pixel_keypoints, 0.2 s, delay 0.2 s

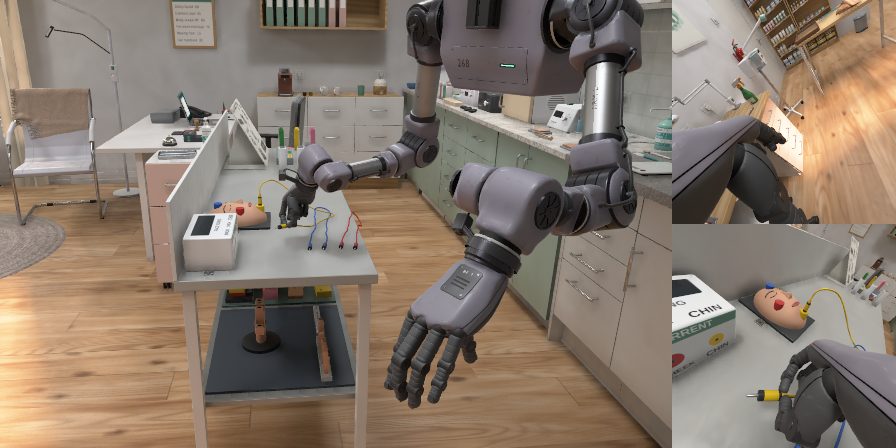R -134 13 1506, -15 98 10, -36 -15 92, 0, tips 14 38 107, 21 53 109, 5 44 65, -12 41 58, -27 38 53. L 119 173 647, -1 95 33, 84 -17 52, 96, tips 15 12 123, 26 -105 124, 5 -106 125, -16 -106 122, -40 -102 103. Base. Camera 559, 1 -94 -33

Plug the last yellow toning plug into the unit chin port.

R448444499439508495442506501t502508497i499492495m500501498r500501499l500500499 L605578500 B500500500
